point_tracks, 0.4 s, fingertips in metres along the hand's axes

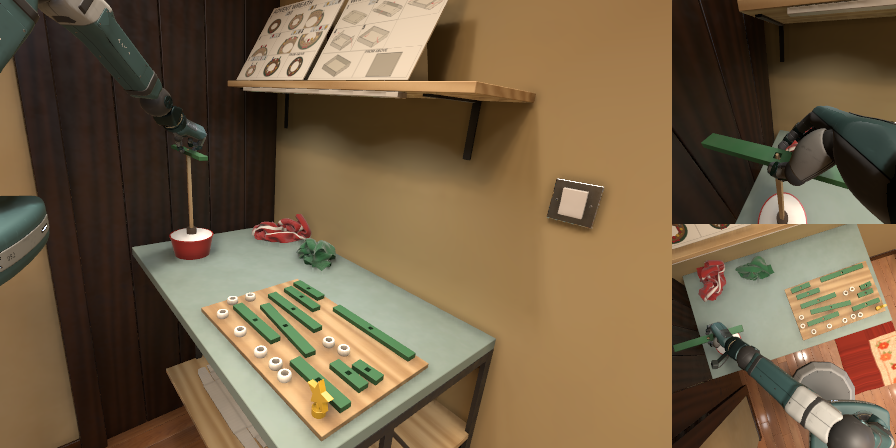R -465 -236 1154, -45 51 74, 80 -14 58, 11, tips 15 29 124, 15 66 125, 7 44 65. Base. Camera 520, 8 -95 -30
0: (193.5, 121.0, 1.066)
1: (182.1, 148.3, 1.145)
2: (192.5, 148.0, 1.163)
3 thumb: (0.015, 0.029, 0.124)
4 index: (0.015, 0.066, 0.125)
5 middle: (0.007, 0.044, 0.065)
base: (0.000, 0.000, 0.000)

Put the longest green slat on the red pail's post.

0: (194.0, 144.0, 1.086)
1: (184.8, 169.2, 1.168)
2: (191.2, 168.9, 1.180)
3 thumb: (0.015, 0.033, 0.123)
4 index: (0.015, 0.061, 0.124)
5 middle: (0.007, 0.045, 0.065)
